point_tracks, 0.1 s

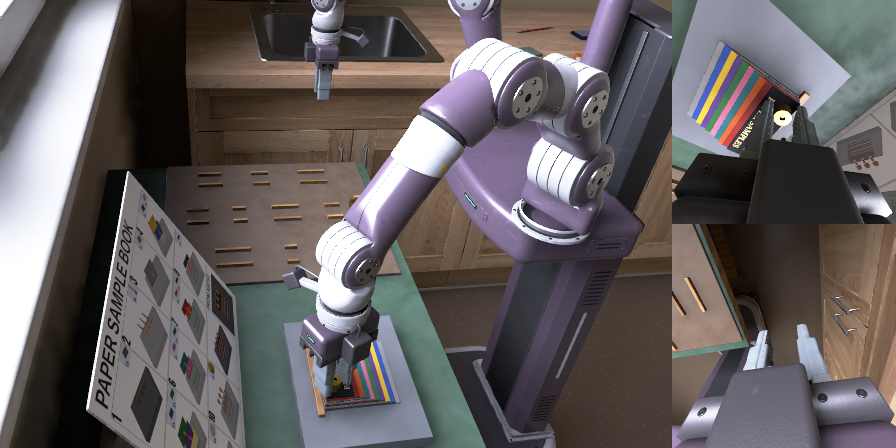R -33 -319 1482, -8 81 58, -19 -58 79, 32. L -3 218 867, -9 81 58, -80 29 -53, 26. Base. Camera 1555, 8 -81 -59
0: (324.7, 41.1, 1.412)
1: (323.0, 94.7, 1.462)
2: (319.4, 85.8, 1.502)
10: (340.8, 316.2, 0.798)
11: (319.6, 385.1, 0.855)
12: (345.7, 371.2, 0.879)
base: (0.000, 0.000, 0.000)

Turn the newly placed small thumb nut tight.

0: (324.6, 41.1, 1.413)
1: (322.9, 94.7, 1.462)
2: (319.3, 85.8, 1.503)
10: (340.8, 316.1, 0.797)
11: (329.3, 382.4, 0.860)
12: (336.5, 373.1, 0.874)
